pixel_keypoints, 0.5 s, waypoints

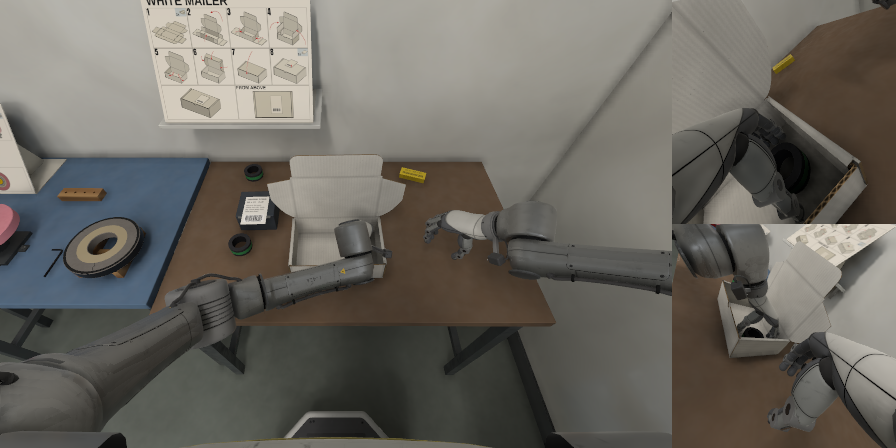R 277 59 767, -6 57 82, -70 -61 37, 59, tips 12 13 134, 24 88 135, 6 89 135, -12 89 131. L 79 80 895, 0 63 78, -23 76 -61, 96, tips 9 6 134, 25 -107 136, 7 -107 136, -11 -106 131. Base. Head 0 52. Camera 779, 0 -62 -79

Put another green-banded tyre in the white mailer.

R623492500618548498591517502t500500500i500500500m500500500r500500500 L528495481521559479529509487t500500500i500499500m500498500r500498500 B500500500 E500500
